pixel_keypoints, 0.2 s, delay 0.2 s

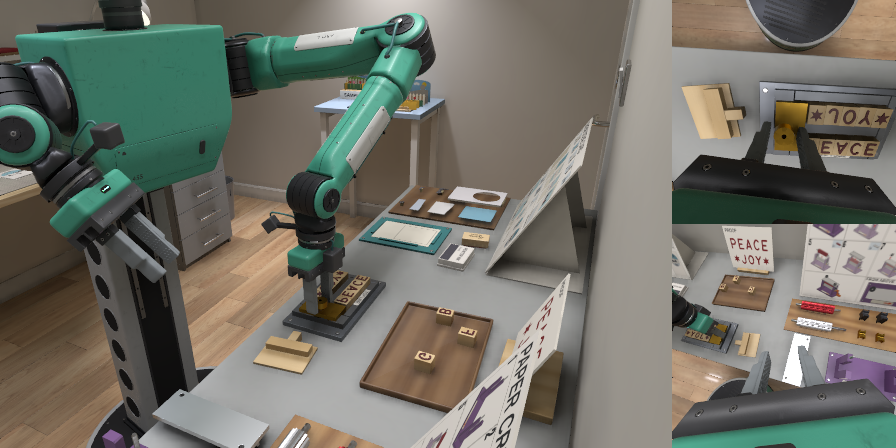R -220 47 640, 67 70 27, -7 41 -91, 38. L -30 142 943, 4 91 40, 56 -35 75, 36. Base. Camera 562, -3 -91 -41

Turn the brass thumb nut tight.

R249453500 L479527500479603504487626496 B500500500
